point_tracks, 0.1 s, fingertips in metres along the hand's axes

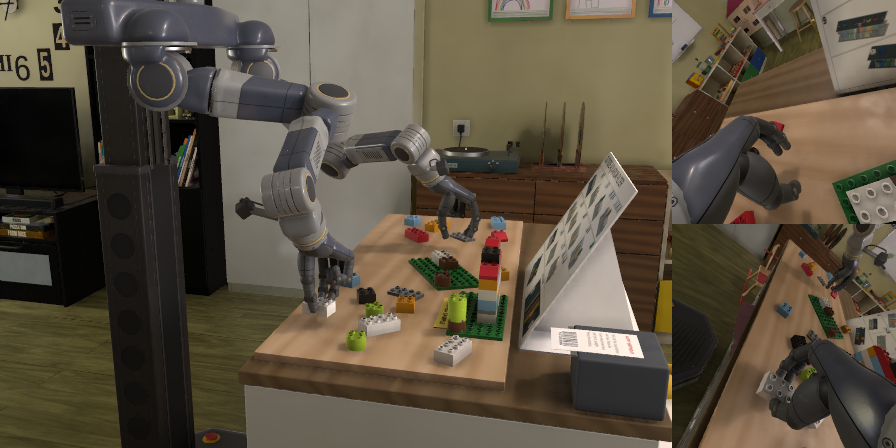R -27 129 1134, 1 97 24, 47 -21 86, 27, tips 15 26 124, 24 68 125, 7 68 124, -10 40 62, -21 40 56. L 278 19 1533, 1 97 25, -95 9 -30, 43, tips 15 -18 124, 24 -76 125, 6 -76 125, -10 -40 65, -22 -39 59. Base. Camera 456, -1 -97 -24
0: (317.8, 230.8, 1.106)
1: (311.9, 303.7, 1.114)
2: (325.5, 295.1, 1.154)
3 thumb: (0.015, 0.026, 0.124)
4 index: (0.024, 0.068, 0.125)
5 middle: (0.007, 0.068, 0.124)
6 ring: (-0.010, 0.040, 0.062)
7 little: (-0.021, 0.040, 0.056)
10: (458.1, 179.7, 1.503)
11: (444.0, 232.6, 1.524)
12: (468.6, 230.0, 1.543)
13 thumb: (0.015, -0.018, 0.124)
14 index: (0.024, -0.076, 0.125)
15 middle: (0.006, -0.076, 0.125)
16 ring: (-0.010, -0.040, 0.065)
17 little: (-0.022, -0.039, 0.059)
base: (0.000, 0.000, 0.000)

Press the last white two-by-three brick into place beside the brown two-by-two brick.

0: (340.9, 220.0, 1.137)
1: (336.0, 289.6, 1.153)
2: (346.5, 284.5, 1.178)
3 thumb: (0.016, 0.038, 0.121)
4 index: (0.023, 0.060, 0.123)
5 middle: (0.006, 0.062, 0.123)
6 ring: (-0.010, 0.040, 0.059)
7 little: (-0.021, 0.040, 0.054)
10: (460.7, 177.5, 1.552)
11: (447.4, 228.9, 1.571)
12: (470.3, 226.2, 1.593)
13 thumb: (0.015, -0.017, 0.124)
14 index: (0.024, -0.075, 0.125)
16 ring: (-0.010, -0.040, 0.066)
17 little: (-0.021, -0.039, 0.059)
